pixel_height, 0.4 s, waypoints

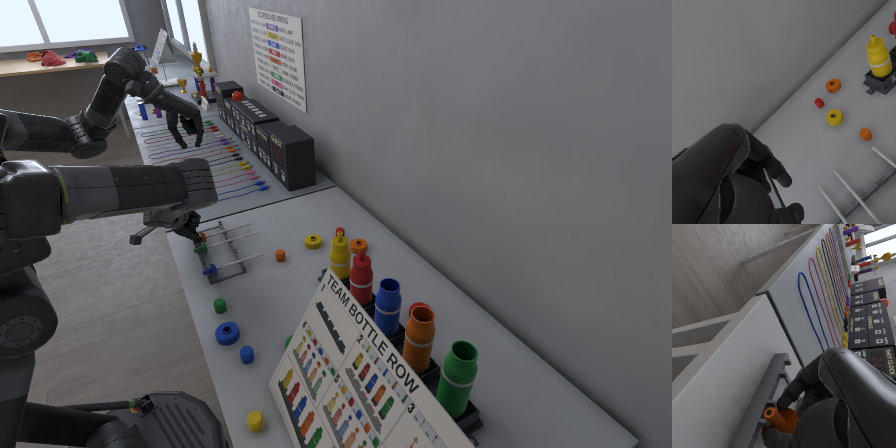R -446 698 979, 45 86 24, -48 0 88, 9, tips 15 29 125, 15 64 125, 7 43 74, -10 40 66, -22 39 60. L -392 381 966, 0 100 0, -95 0 -32, 8, tips 15 -30 125, 15 -63 126, 6 -43 75, -10 -40 66, -22 -39 59. Base. Camera 732, -1 56 83, 100 1 0

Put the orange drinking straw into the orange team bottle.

R196236034500500500492t500504499i501492500m500500500r500500500l500500500 L190142351t500500500i501500500m500500499r500500500l500500500 B500500500
